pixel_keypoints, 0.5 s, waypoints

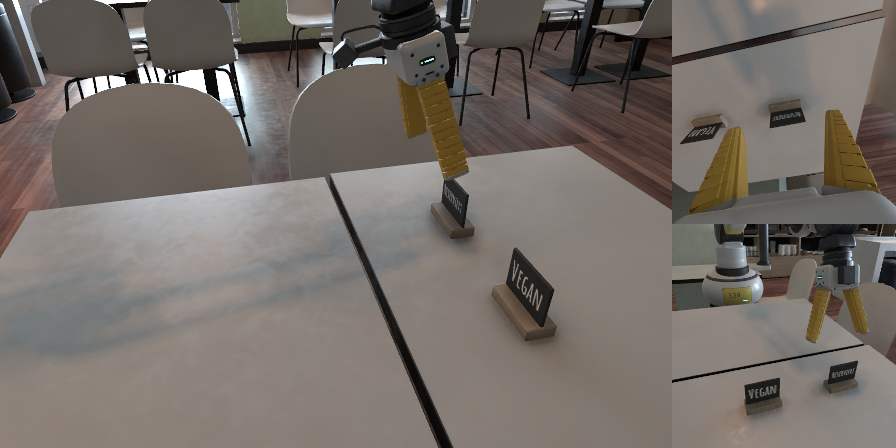R 134 -94 650, 29 77 57, -21 -53 82, 111. Camera 1149, -2 -84 -55

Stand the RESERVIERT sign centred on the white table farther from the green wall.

R600323560636470559598407550
